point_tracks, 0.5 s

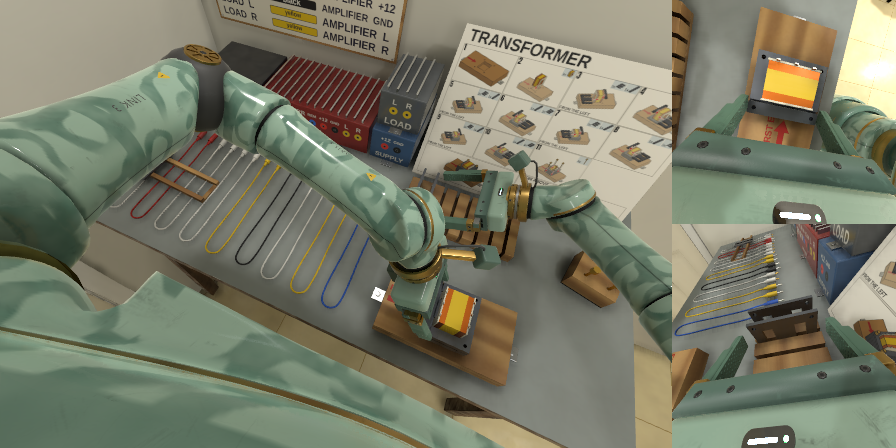R 216 -55 633, -82 -12 56, 42 -78 46, 110. L 158 128 507, 38 62 69, -42 78 -47, 95. Base. Head 25 60. Camera 575, 0 -51 -86
0: (508.3, 200.5, 0.567)
1: (432.5, 221.0, 0.604)
2: (449.5, 173.4, 0.663)
10: (417.3, 262.7, 0.424)
11: (422.0, 335.2, 0.480)
12: (441.3, 271.5, 0.534)
base: (0.000, 0.000, 0.000)
head: (0.442, 1.039)

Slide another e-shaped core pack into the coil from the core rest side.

0: (500.5, 201.0, 0.576)
1: (426.3, 221.2, 0.613)
2: (443.6, 174.2, 0.672)
10: (419.2, 264.4, 0.426)
11: (424.6, 333.3, 0.485)
12: (442.0, 275.3, 0.533)
head: (0.444, 1.037)
